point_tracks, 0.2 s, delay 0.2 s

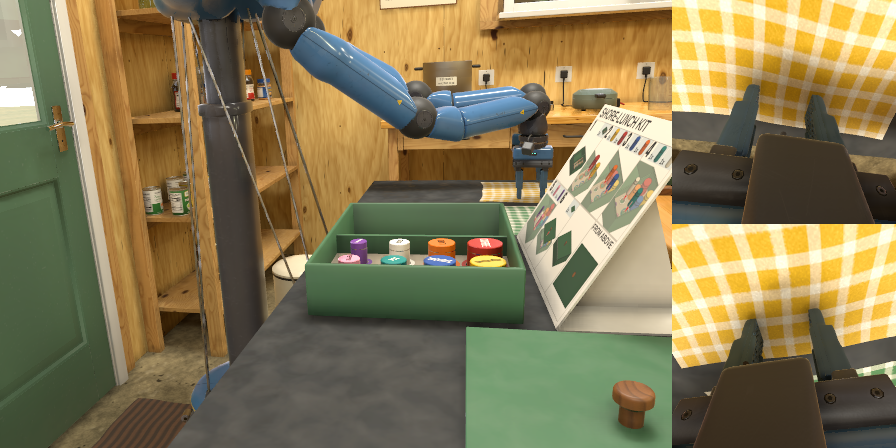R 506 -79 1464, 5 96 27, 96 3 -28, 46. L 552 -138 1620, 4 96 27, -96 -3 27, 46. Base. Camera 357, -5 -96 -27
0: (531.8, 146.6, 1.431)
1: (516.4, 192.5, 1.473)
2: (543.2, 192.8, 1.455)
10: (529.0, 133.2, 1.588)
11: (514.8, 175.0, 1.629)
12: (539.0, 175.3, 1.611)
base: (0.000, 0.000, 0.000)

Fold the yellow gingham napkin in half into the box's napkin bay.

0: (531.8, 148.9, 1.432)
1: (516.4, 194.7, 1.474)
2: (543.2, 195.1, 1.456)
10: (528.9, 133.4, 1.588)
11: (514.8, 175.2, 1.629)
12: (539.0, 175.4, 1.611)
